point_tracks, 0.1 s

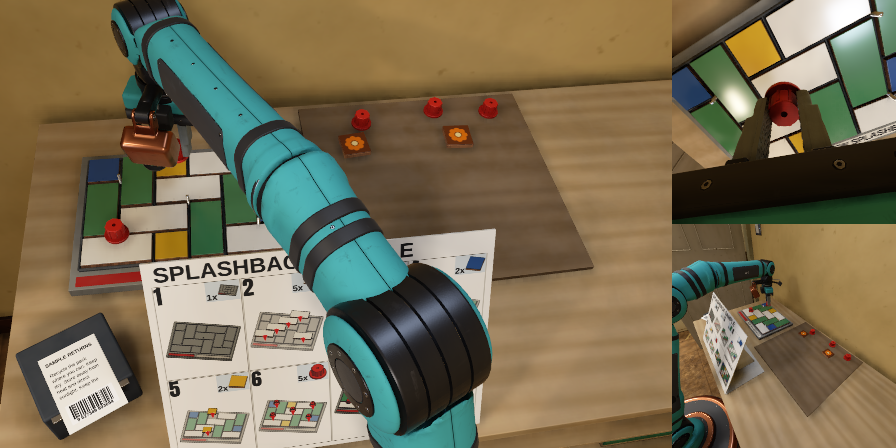R -255 -123 1019, -6 59 80, 99 12 -1, 25. Base. Camera 884, 6 -59 -81
0: (162.7, 87.7, 0.923)
1: (160.4, 143.6, 1.019)
2: (188.4, 146.9, 1.019)
base: (0.000, 0.000, 0.000)

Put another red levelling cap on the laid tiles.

0: (112.8, 90.5, 0.926)
1: (117.5, 149.5, 1.018)
2: (140.5, 145.6, 1.026)
